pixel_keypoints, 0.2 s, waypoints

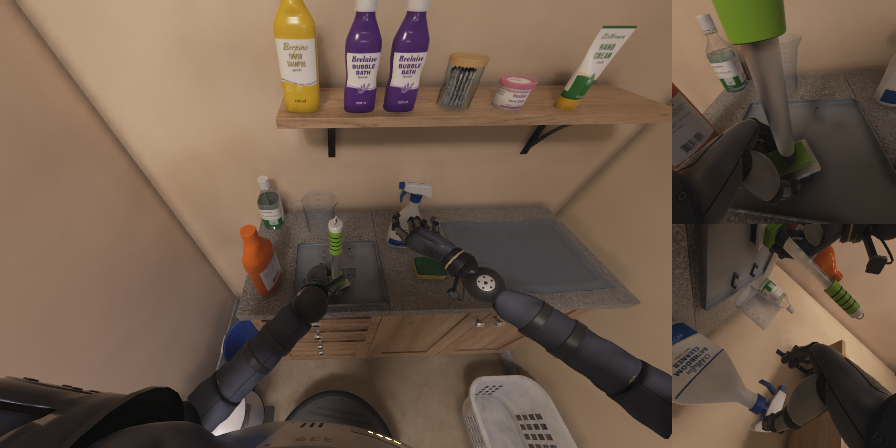R 217 -11 613, 6 -73 68, -100 -5 5, 82, tips 15 -2 125, 24 95 126, 6 95 125, -10 40 66, -22 39 59. L -8 181 687, 41 46 79, 44 66 -61, 49, tips 15 -14 124, 20 -78 125, 4 -78 126, -12 -77 121, -28 -89 109. Base. Head 8 47. Camera 1526, 0 -68 -74

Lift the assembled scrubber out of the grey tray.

R586535532594485530560483526t500505500i500497500m500496500r500500500l501501499 L478569501500597507493576494t502464490i500521495m501513496r500503500l500500500 B500500500
